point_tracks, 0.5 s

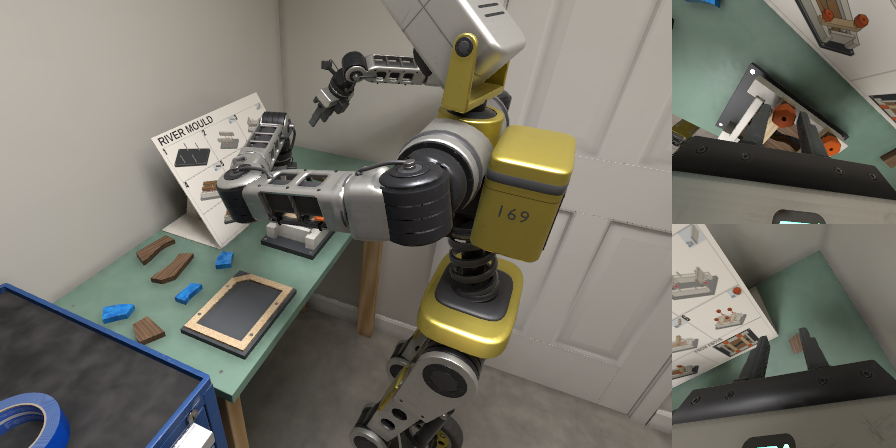R -51 -314 1210, -48 46 75, 63 -42 66, 42. L -142 -50 1031, -2 83 55, 0 -55 83, 38. Base. Camera 614, 2 -83 -55
0: (337.1, 90.3, 1.121)
1: (311.1, 121.2, 1.190)
2: (324.5, 116.1, 1.231)
10: (276.7, 160.5, 0.965)
11: (280.7, 197.9, 1.056)
12: (278.1, 209.6, 1.007)
base: (0.000, 0.000, 0.000)

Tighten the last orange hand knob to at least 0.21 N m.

0: (337.1, 90.2, 1.121)
1: (311.1, 121.1, 1.190)
2: (324.5, 116.0, 1.231)
10: (276.7, 160.6, 0.964)
11: (276.5, 202.3, 1.036)
12: (282.5, 204.8, 1.026)
